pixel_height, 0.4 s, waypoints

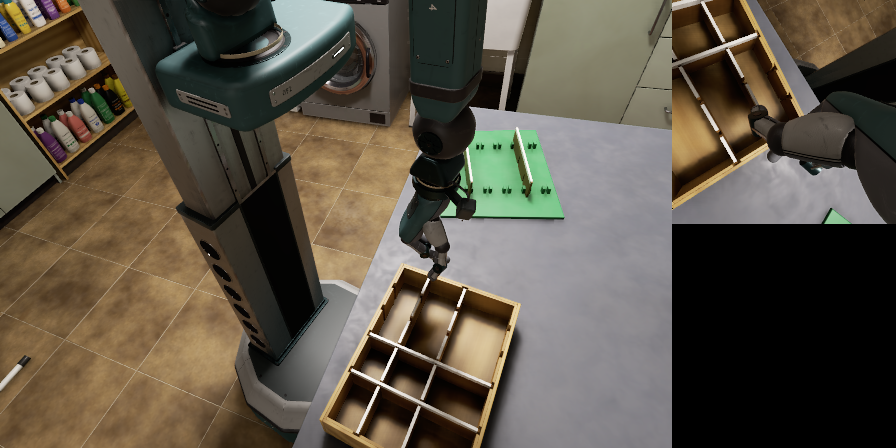R 123 548 423, 57 82 -7, -81 57 13, 0, tips 64 64 100, 21 54 126, 5 40 64. Base. Camera 671, -8 73 68, 99 11 0

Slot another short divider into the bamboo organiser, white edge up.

R452199123502447501500t500500500i500500500m500500500 B500500500
